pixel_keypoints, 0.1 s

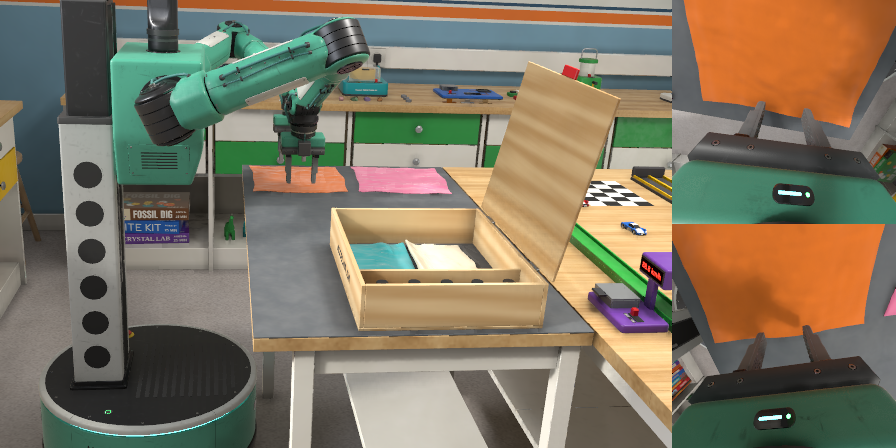R -92 -121 2139, -6 91 41, 99 -1 17, 54. L -126 -193 2350, -3 97 24, -99 1 -17, 54. Base. Camera 628, 5 -94 -33

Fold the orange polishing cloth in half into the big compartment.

R466374503 L457345502443407502469406502 B500500500
